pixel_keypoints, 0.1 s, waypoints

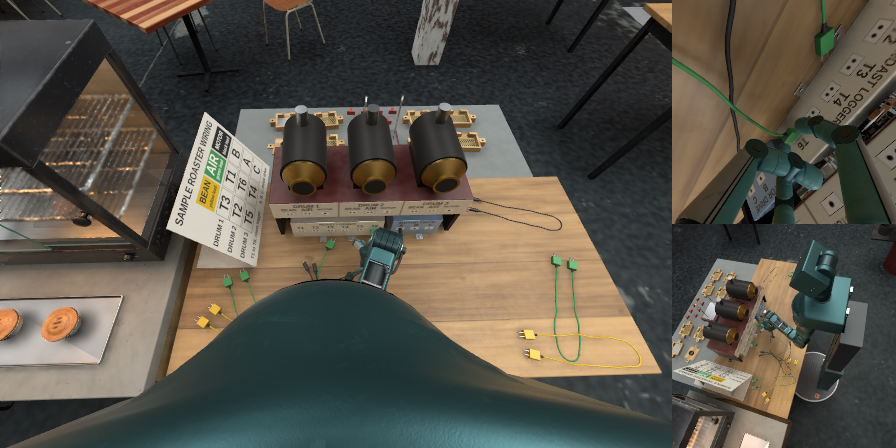R 104 71 863, -5 -19 98, -7 -98 -19, 35, tips 0 30 106, 20 12 152, -20 12 152. Base. Head -3 60. Camera 852, 0 -50 -87

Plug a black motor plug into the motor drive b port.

R527556495523553496522523496t500500499i500500500m500500500 B500500500 E503500
